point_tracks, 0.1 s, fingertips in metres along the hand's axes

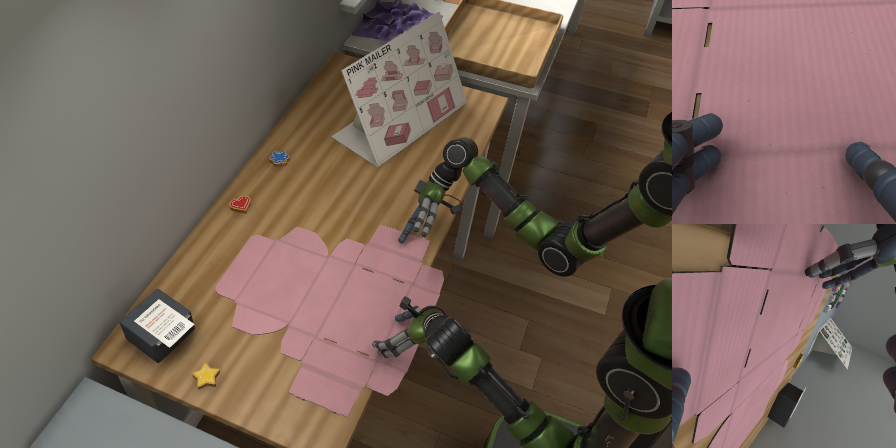R 190 23 1722, -47 85 -25, 21 -16 -96, 126, tips 0 -72 147, 12 74 147, -12 74 147. L 127 252 1592, -62 26 74, 51 -59 62, 81, tips 0 50 145, 12 -48 147, -12 -49 147. Base. Camera 2156, 0 -67 -75
0: (431.7, 192.3, 1.751)
1: (401.8, 236.4, 1.792)
2: (420.4, 227.8, 1.651)
3 thumb: (0.000, -0.072, 0.147)
4 index: (0.012, 0.074, 0.147)
5 middle: (-0.012, 0.074, 0.147)
10: (426.8, 323.8, 1.503)
11: (399.6, 316.7, 1.624)
12: (379.6, 346.9, 1.560)
13 thumb: (0.000, 0.050, 0.145)
14 index: (0.012, -0.048, 0.147)
15 middle: (-0.012, -0.049, 0.147)
base: (0.000, 0.000, 0.000)

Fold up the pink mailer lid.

0: (443.3, 199.2, 1.748)
1: (414.3, 244.1, 1.787)
2: (431.6, 233.9, 1.646)
3 thumb: (0.000, -0.088, 0.139)
10: (437.7, 331.1, 1.498)
11: (411.0, 323.8, 1.620)
12: (390.9, 354.0, 1.559)
13 thumb: (0.000, 0.049, 0.145)
15 middle: (-0.012, -0.047, 0.147)
